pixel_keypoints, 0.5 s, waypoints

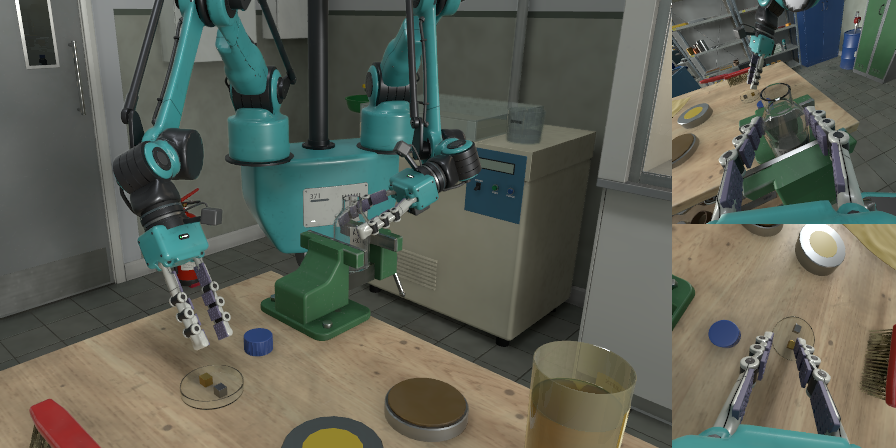R -182 152 853, 40 91 -9, -57 17 -81, 33. L 35 -2 1074, -82 47 -33, -50 -30 82, 64. Camera 505, 1 -94 -34

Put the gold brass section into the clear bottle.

R323557491374659475341680482 L569451500507489496529506504
